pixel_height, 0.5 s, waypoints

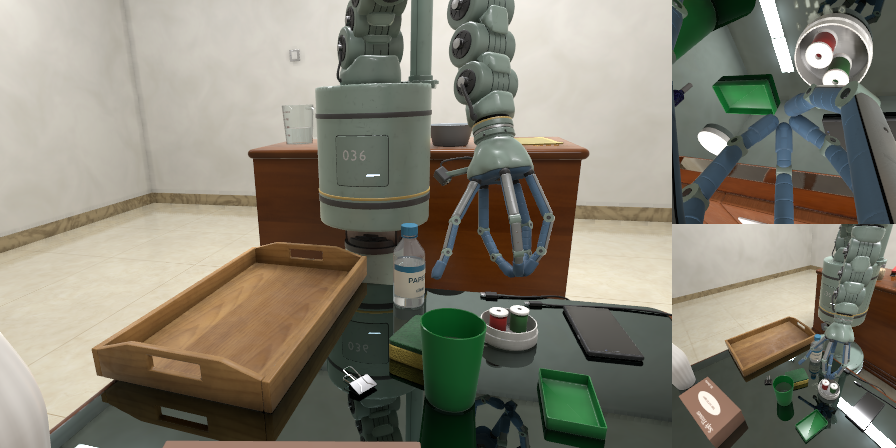R 256 240 589, 7 91 -42, 99 -3 10, 81, tips 0 -119 185, 10 -3 191, 6 9 192, -6 9 192, -11 -3 191. Camera 365, -1 27 96, 100 3 0

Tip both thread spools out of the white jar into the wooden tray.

R537287073474477499499t500500500i500500500m500500499r500500499l500500500
